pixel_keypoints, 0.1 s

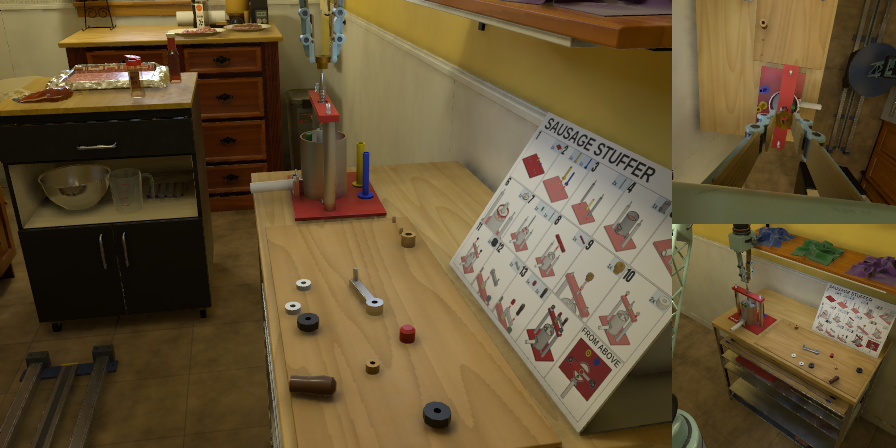R -28 -352 1241, 1 92 40, -99 7 -14, 31. Base. Camera 1378, -1 -91 -41

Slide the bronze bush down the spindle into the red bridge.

R484157504490250503481250506 B500500500
